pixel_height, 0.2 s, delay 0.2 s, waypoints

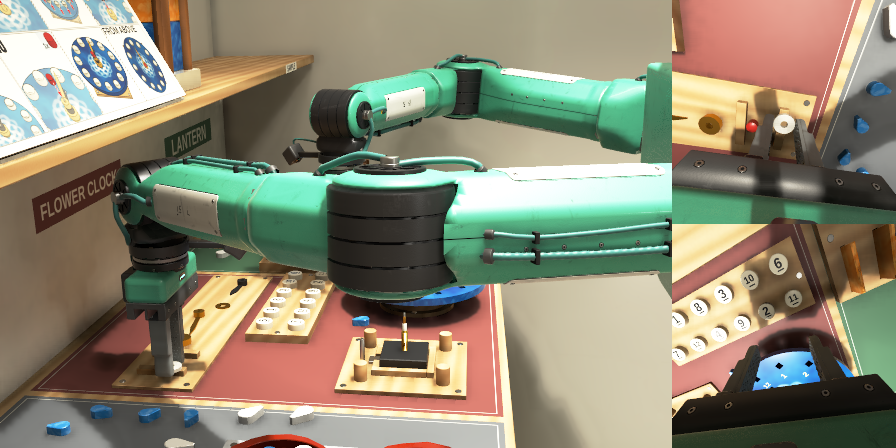R 3 366 1174, 0 100 -1, 42 1 91, 60. L -211 410 896, 0 100 0, -16 0 -99, 25. Base. Camera 435, -1 26 96, 100 3 0

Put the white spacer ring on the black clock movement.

R343250070 L196348038500499500475 B500500500
